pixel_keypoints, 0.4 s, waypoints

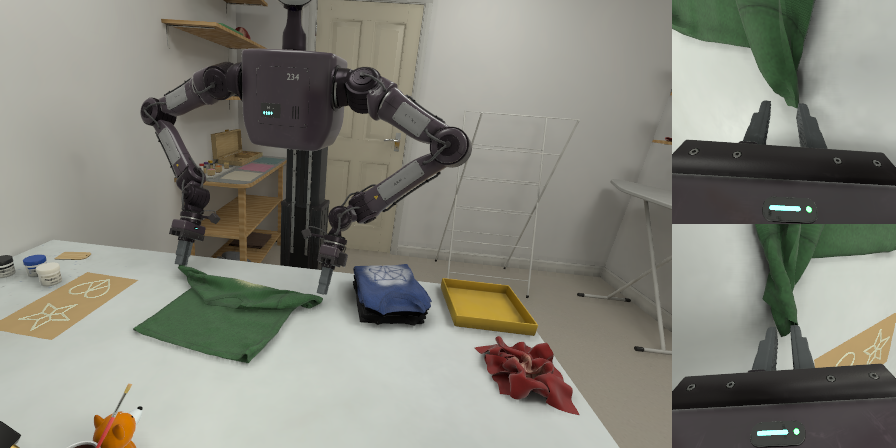R -478 115 1062, -15 97 -17, -20 -20 -96, 15. L -37 185 963, -24 96 -15, 18 19 97, 30. Base. Camera 548, 7 -94 -34

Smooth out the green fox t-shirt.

R354497500351554509340552491 L496535500488596504484596495 B500500500
